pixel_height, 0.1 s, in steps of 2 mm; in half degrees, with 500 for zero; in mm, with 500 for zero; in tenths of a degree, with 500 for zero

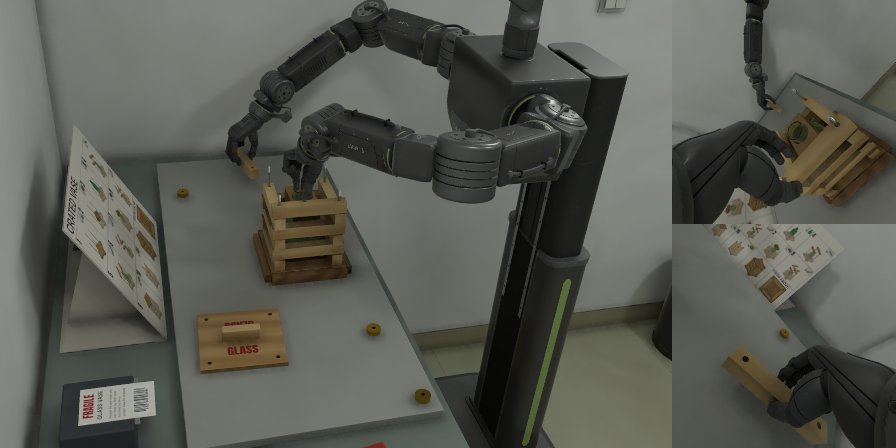R -191 877 1697, 0 100 0, -89 0 -46, 17, tips 13 23 104, 20 53 105, 5 52 105, -8 33 51, -18 33 46. L -28 716 1267, -17 98 -5, 24 -1 -97, 29, tips 13 -19 105, 20 -60 106, 5 -60 105, -9 -34 55, -18 -33 49. Base. Camera 1788, 3 53 85, 100 -5 0

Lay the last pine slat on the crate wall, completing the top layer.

R248148482500479500485t501516495i499492497m500490496r500500498l500501498 L284204537499502503500t500500500i500499500m500501500r500500500l500500501 B500500500
